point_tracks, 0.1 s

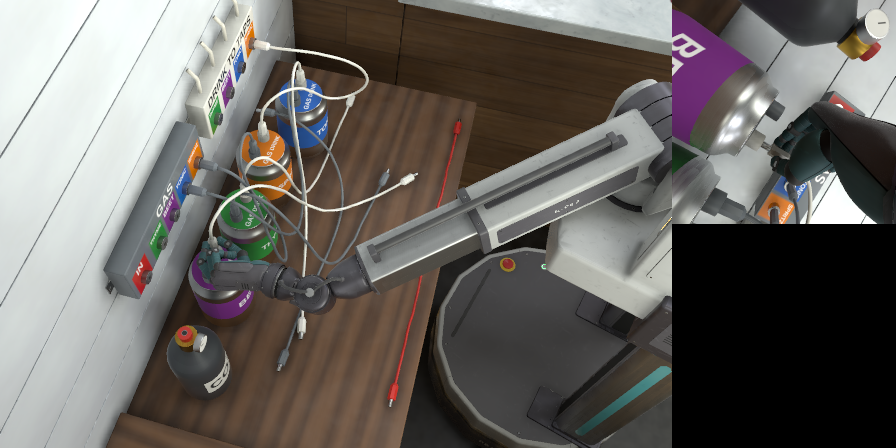R -233 43 1321, -50 -70 51, -86 42 -28, 11, tips 15 33 122, 24 59 122, 7 59 123, -8 28 65, -17 31 56. Base. Camera 2155, 0 -49 -87
0: (240.2, 292.7, 1.260)
1: (220.3, 242.1, 1.325)
2: (205.5, 249.1, 1.316)
3: (0.015, 0.033, 0.122)
4: (0.024, 0.059, 0.122)
5: (0.007, 0.059, 0.123)
6: (-0.008, 0.028, 0.065)
7: (-0.017, 0.031, 0.056)
base: (0.000, 0.000, 0.000)

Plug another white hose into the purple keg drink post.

0: (240.4, 294.0, 1.264)
1: (218.0, 244.8, 1.328)
2: (208.5, 249.3, 1.322)
3: (0.016, 0.055, 0.113)
4: (0.022, 0.049, 0.119)
5: (0.006, 0.048, 0.118)
6: (-0.008, 0.029, 0.063)
7: (-0.016, 0.031, 0.057)
